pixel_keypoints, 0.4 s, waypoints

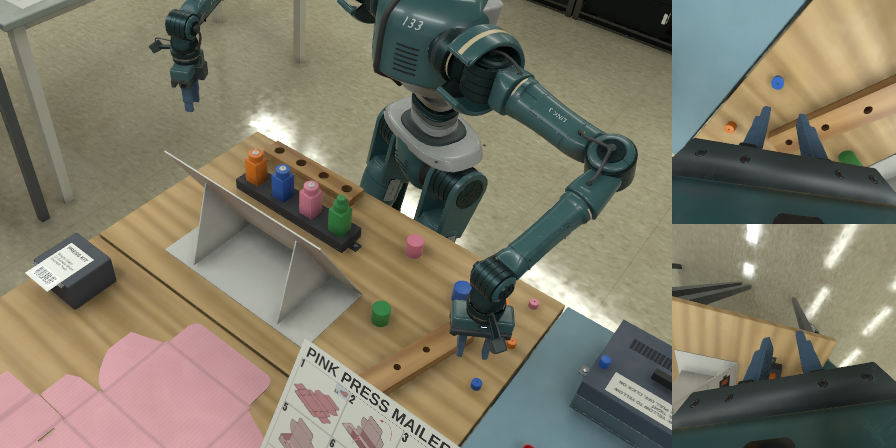R -357 -303 1772, -3 72 69, 19 -67 71, 33. L 263 244 1377, -3 71 70, -99 -10 6, 37. Base. Camera 2050, 4 -71 -70

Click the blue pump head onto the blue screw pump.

R351253500 L655665501629719501658723500 B500500500
